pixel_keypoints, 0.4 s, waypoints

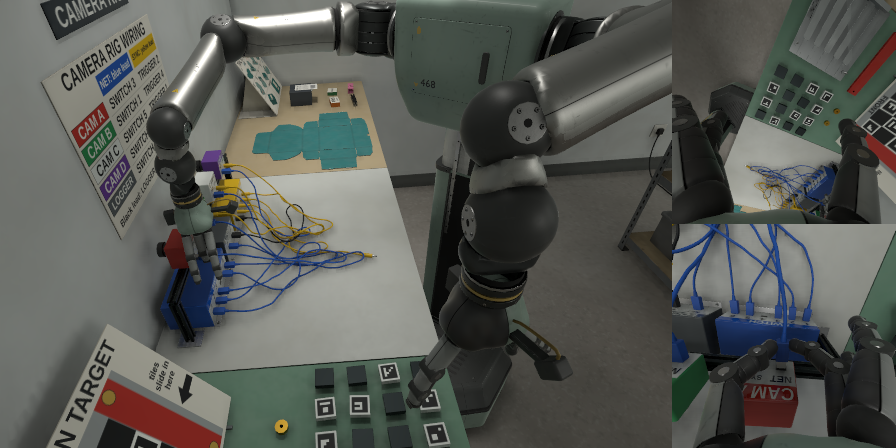R -298 67 932, 7 78 62, 24 59 -77, 11, tips 0 -16 144, 23 78 145, 0 13 146, -23 78 145. L 161 179 493, 5 79 62, -90 30 -32, 126, tips 0 76 145, 23 -101 131, 0 -74 146, -23 -103 129. Base. Camera 791, -5 -78 -62

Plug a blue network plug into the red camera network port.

R354480500369537496369546505t500513495i500500500m500480490r500501500 L647619500582753500673682499t500500500i500498499m500500500r500500500 B500500500
